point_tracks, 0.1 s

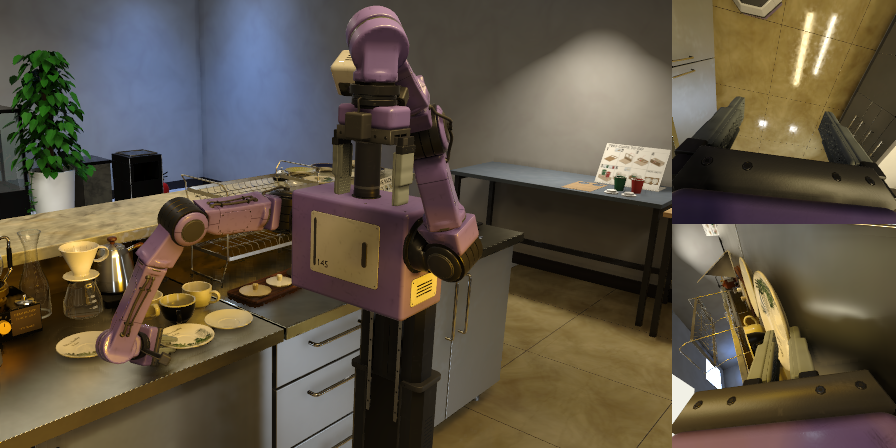R -436 315 1686, 36 15 92, -18 98 -9, 17. L 50 -48 934, -3 97 26, 77 19 -61, 94. Base. Camera 773, 3 -97 -26
0: (139.4, 344.1, 1.575)
1: (170.2, 336.0, 1.687)
2: (167.3, 350.2, 1.684)
10: (373.0, 106.0, 0.903)
11: (402.1, 196.0, 0.899)
12: (339.2, 183.8, 0.969)
base: (0.000, 0.000, 0.000)

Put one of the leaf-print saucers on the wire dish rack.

0: (139.9, 344.0, 1.578)
1: (170.6, 335.8, 1.690)
2: (167.7, 350.2, 1.687)
10: (372.3, 105.6, 0.904)
11: (401.4, 195.4, 0.900)
12: (338.6, 183.4, 0.970)
